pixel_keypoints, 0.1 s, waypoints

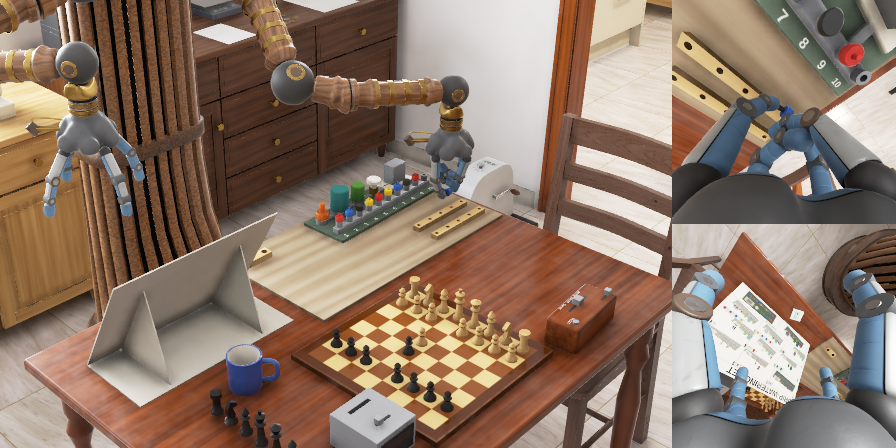R -503 -70 2060, 1 87 50, 70 -36 62, 195, tips 0 -110 179, 109 0 179, 0 109 179, -109 0 179. L 301 -96 2656, 1 87 49, -72 -34 61, 0, tips 0 -16 152, 22 0 183, 0 24 112, -29 0 183. Base. Camera 2042, -1 -87 -49

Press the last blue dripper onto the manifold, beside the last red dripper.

R253371500216476500303424500t500500500i500500500m500500500r500500500 L610384493605442493611445493t500496496i496500498m500502501r504500499 B500500500
